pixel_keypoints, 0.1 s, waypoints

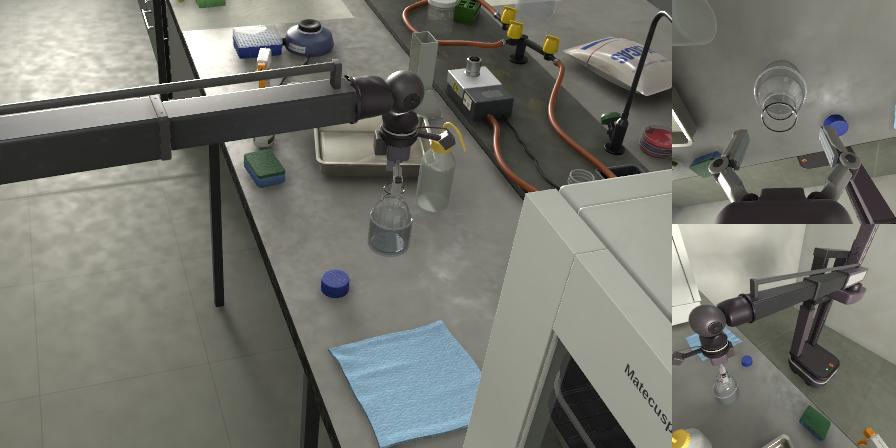R 108 -79 1591, -5 78 62, 7 62 -78, 70. Camera 1979, 6 -78 -62

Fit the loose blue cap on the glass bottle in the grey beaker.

R544375476536435477540479476
